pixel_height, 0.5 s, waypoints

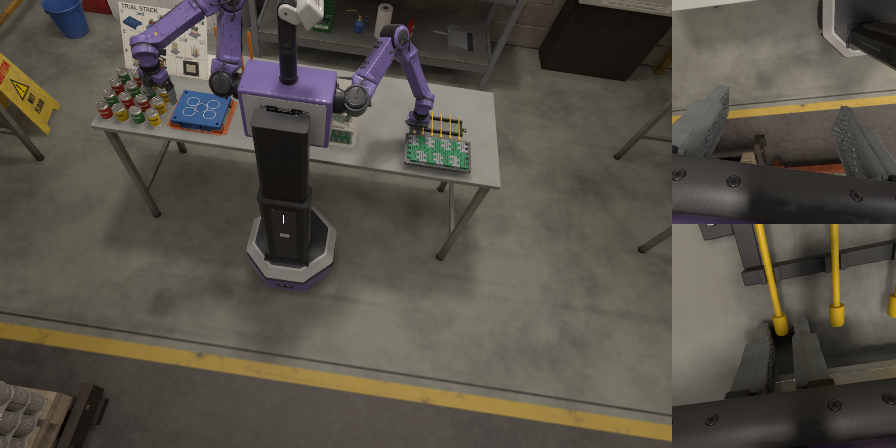R 477 1503 1390, 0 100 0, 99 0 -13, 20. L -572 1169 1209, 0 100 0, 91 0 -41, 94. Base. Camera 1525, 6 86 50, 100 -7 0

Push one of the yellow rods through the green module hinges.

R413133020500500500480 L161095356 B500500500
